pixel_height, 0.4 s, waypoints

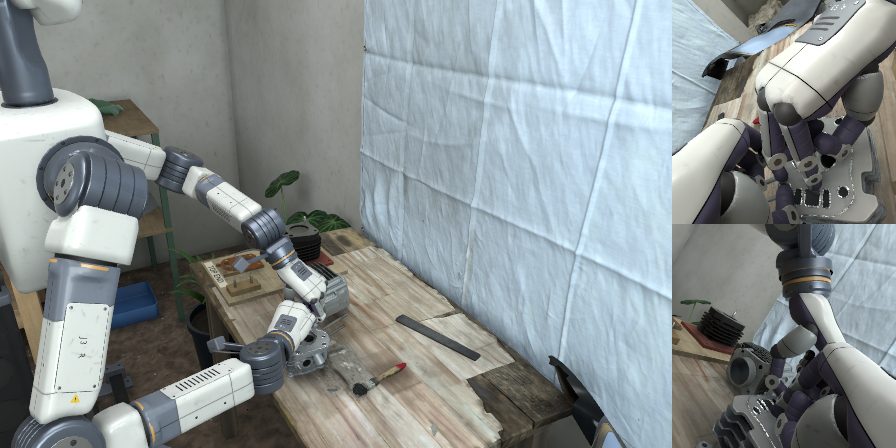R -91 680 942, 12 73 68, 26 -68 68, 0, tips 21 44 80, 17 48 125, 6 44 74, -10 40 66, -22 39 60. L -65 686 967, 2 100 6, -85 -1 52, 0, tips 17 -37 106, 19 -57 109, 6 -44 64, -10 -41 58, -21 -40 52. Base. Camera 764, 0 42 91, 100 0 0

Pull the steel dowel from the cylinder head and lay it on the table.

R293329077499500500500t500501501i500498499m500500501r500500500l500500500 L306320082500500500501t505473478i507528475m500499498r500498499l500498499
